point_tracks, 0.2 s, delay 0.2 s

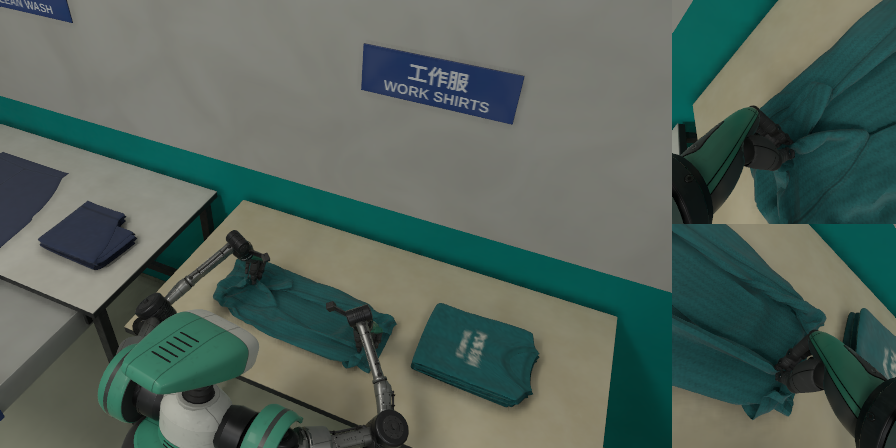R 77 390 1859, -14 87 47, 48 -36 80, 0, tips 14 41 124, 22 51 126, 5 51 126, -13 47 122, -28 49 109. L -281 195 2053, -15 87 47, -48 36 -80, 0, tips 16 -38 125, 22 -53 126, 4 -51 126, -13 -47 122, -27 -49 109. Base. Camera 2336, 2 -76 -65
0: (365.4, 315.8, 1.803)
1: (357.8, 347.7, 1.851)
2: (360.6, 344.4, 1.867)
3: (0.014, 0.041, 0.124)
4: (0.022, 0.051, 0.126)
5: (0.005, 0.051, 0.126)
6: (-0.013, 0.047, 0.122)
7: (-0.028, 0.049, 0.109)
10: (257.6, 249.5, 1.997)
11: (253.0, 279.8, 2.045)
12: (256.4, 277.3, 2.061)
13: (0.016, -0.038, 0.125)
14: (0.022, -0.053, 0.126)
15: (0.004, -0.051, 0.126)
16: (-0.013, -0.047, 0.122)
17: (-0.027, -0.049, 0.109)
base: (0.000, 0.000, 0.000)

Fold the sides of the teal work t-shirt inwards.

0: (365.5, 316.1, 1.806)
1: (355.6, 350.6, 1.841)
2: (363.0, 341.9, 1.883)
3: (0.015, 0.020, 0.124)
4: (0.022, 0.074, 0.126)
5: (0.004, 0.073, 0.126)
6: (-0.013, 0.073, 0.122)
7: (-0.028, 0.073, 0.110)
10: (257.4, 251.7, 2.000)
11: (250.1, 283.8, 2.036)
12: (258.8, 277.4, 2.077)
13: (0.015, -0.020, 0.124)
14: (0.021, -0.073, 0.126)
15: (0.004, -0.071, 0.125)
16: (-0.013, -0.073, 0.122)
17: (-0.029, -0.075, 0.109)
